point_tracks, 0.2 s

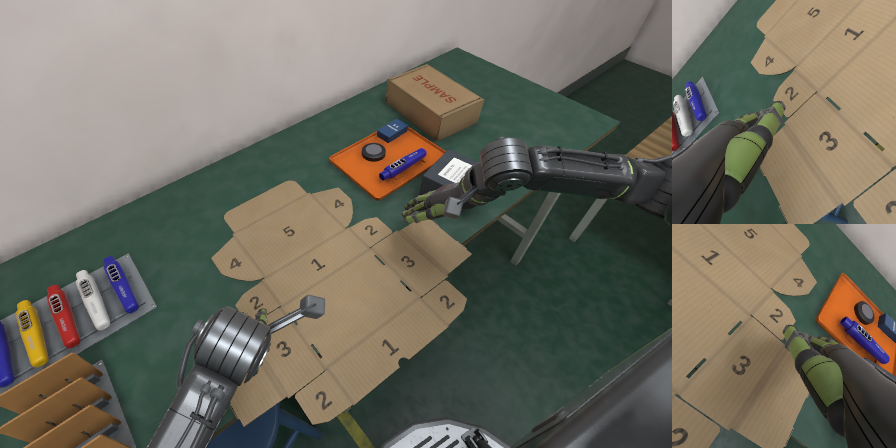R 217 25 764, 20 75 63, -62 -39 67, 28, tips 55 104 74, 26 141 100, 4 153 102, -17 145 97, -39 123 85. L -124 225 608, 12 78 61, 49 48 -72, 28, tips 55 -104 75, 26 -141 101, 5 -153 102, -17 -144 98, -39 -123 85. Base. Camera 1445, -3 -64 -77
0: (442.6, 186.3, 0.688)
1: (454.3, 240.5, 0.747)
2: (434.6, 230.5, 0.780)
3: (0.055, 0.104, 0.074)
4: (0.026, 0.141, 0.100)
5: (0.004, 0.153, 0.102)
6: (-0.017, 0.145, 0.097)
7: (-0.039, 0.123, 0.085)
10: (235.7, 317.1, 0.535)
11: (262.3, 377.3, 0.590)
12: (251.7, 354.2, 0.626)
13: (0.055, -0.104, 0.075)
14: (0.026, -0.141, 0.101)
15: (0.005, -0.153, 0.102)
16: (-0.017, -0.144, 0.098)
17: (-0.039, -0.123, 0.085)
base: (0.000, 0.000, 0.000)

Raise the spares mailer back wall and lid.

0: (442.5, 186.7, 0.688)
1: (454.1, 240.9, 0.747)
2: (434.4, 230.8, 0.779)
4: (0.027, 0.143, 0.097)
7: (-0.040, 0.123, 0.085)
10: (235.8, 317.2, 0.535)
11: (262.3, 377.2, 0.591)
12: (251.7, 354.1, 0.626)
13: (0.056, -0.104, 0.075)
14: (0.027, -0.143, 0.097)
16: (-0.017, -0.144, 0.097)
17: (-0.040, -0.123, 0.085)
